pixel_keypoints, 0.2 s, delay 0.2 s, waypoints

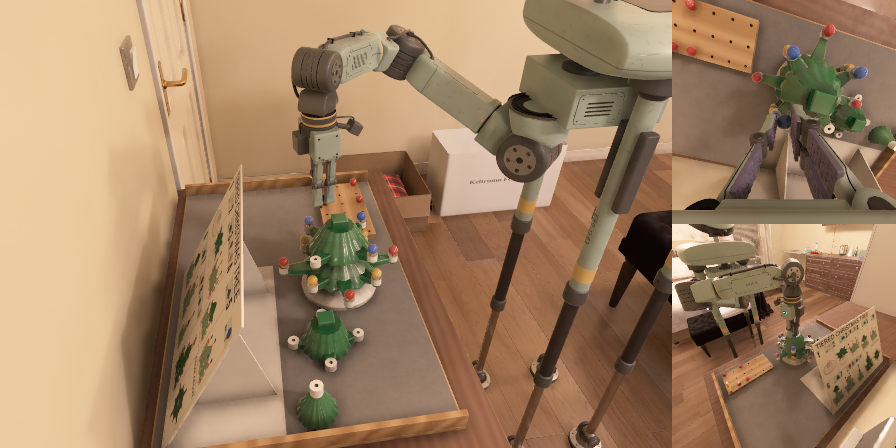R -31 -62 999, 0 80 60, 41 54 -73, 17. Base. Camera 756, 0 -81 -59

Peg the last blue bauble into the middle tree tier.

R479384461477462461483474465 B500500500
